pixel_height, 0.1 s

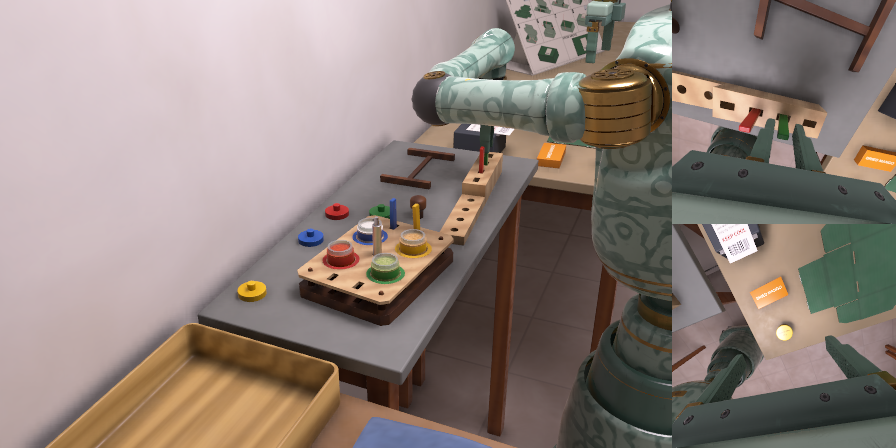R 601 481 1704, 0 100 0, 57 0 82, 110. L 299 612 1480, -1 100 0, 38 0 92, 26. Base. Camera 705, -3 47 88, 100 5 0

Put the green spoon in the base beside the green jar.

R598050224 L485144092500500500481 B500500500
